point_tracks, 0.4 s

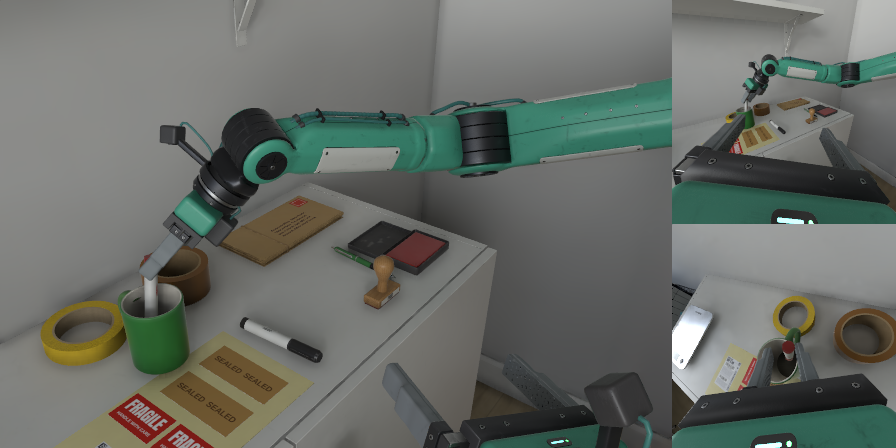R -234 51 813, -67 70 26, 6 -29 95, 32. L 101 124 509, -39 -39 83, 90 3 44, 110. Camera 582, 1 -87 -49
0: (212.1, 196.4, 0.782)
1: (148.3, 269.4, 0.788)
2: (161.8, 255.1, 0.838)
10: (560.7, 485.1, 0.409)
11: (520.5, 369.8, 0.537)
12: (390.2, 381.8, 0.480)

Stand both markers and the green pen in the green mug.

0: (230.6, 165.7, 0.765)
1: (163.5, 242.2, 0.765)
2: (179.6, 226.1, 0.828)
10: (561.3, 484.4, 0.409)
11: (520.9, 369.4, 0.537)
12: (390.8, 381.2, 0.481)
